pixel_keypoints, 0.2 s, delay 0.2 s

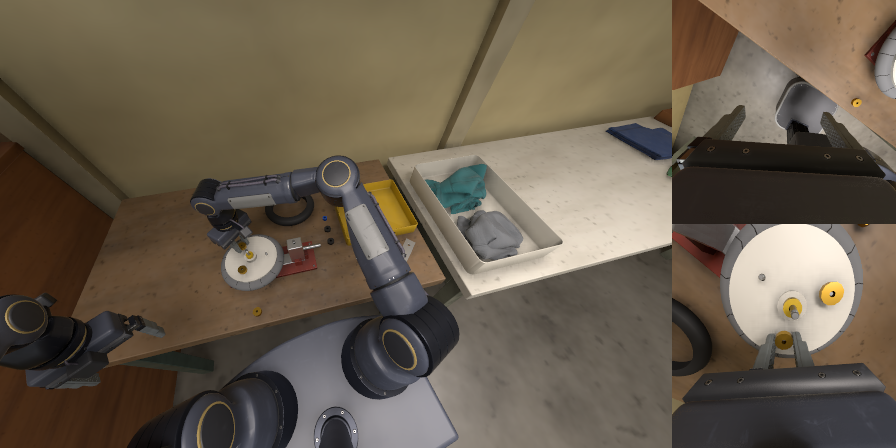R -302 68 717, 0 59 80, -48 70 -52, 24. L -418 261 448, 0 59 81, 73 -55 41, 110. Base. Camera 1507, 0 -59 -80

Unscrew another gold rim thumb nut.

R391497500414523501397538500 L235678500 B500500500
